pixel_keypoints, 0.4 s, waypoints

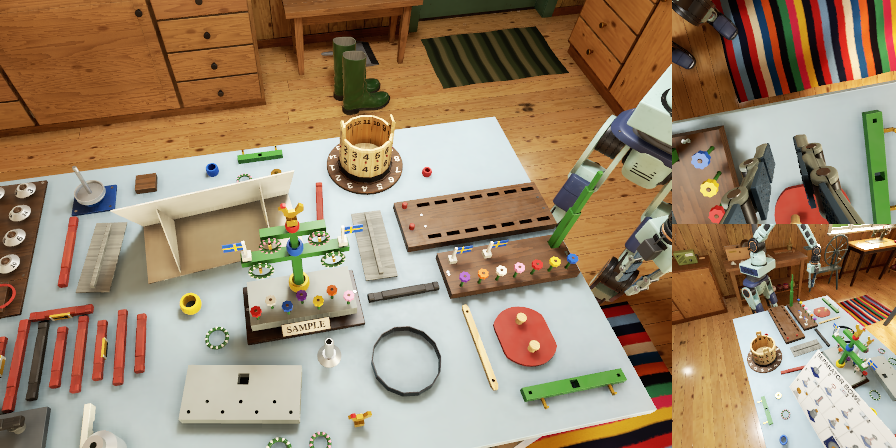R 654 128 1090, -1 59 81, 26 78 -56, 24. Base. Camera 1108, 0 -58 -81

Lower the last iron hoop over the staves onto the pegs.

R820541500785571500797596500 B550520432
